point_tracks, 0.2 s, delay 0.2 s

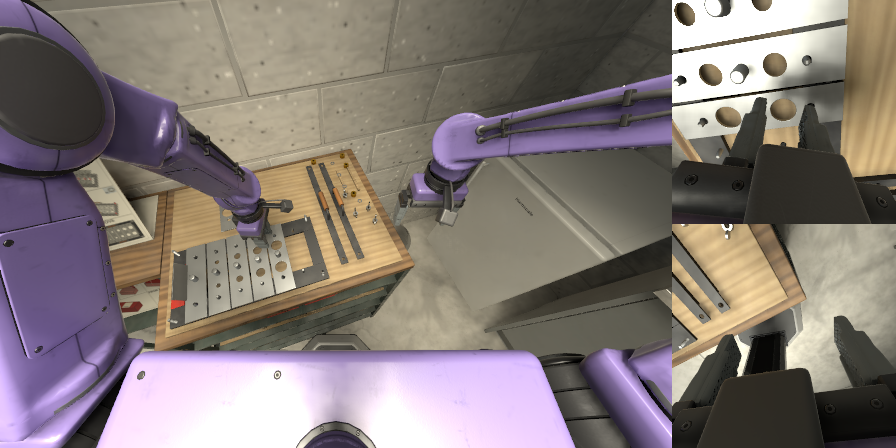R 195 -14 520, 0 53 85, 100 0 0, 94. L -202 39 635, 1 53 85, 3 -85 53, 34. Base. Head 0 58. Camera 631, 0 -53 -85
0: (439.4, 181.5, 0.418)
1: (394.4, 217.1, 0.520)
2: (443.4, 216.9, 0.520)
10: (249.9, 212.5, 0.534)
11: (265.6, 228.4, 0.650)
12: (261.9, 245.3, 0.621)
base: (0.000, 0.000, 0.000)
head: (-0.003, 1.012)

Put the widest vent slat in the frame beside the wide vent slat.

0: (438.7, 181.1, 0.419)
1: (393.9, 216.7, 0.521)
2: (442.9, 216.6, 0.521)
10: (225.7, 188.7, 0.573)
11: (244.3, 207.5, 0.690)
12: (239.9, 222.5, 0.661)
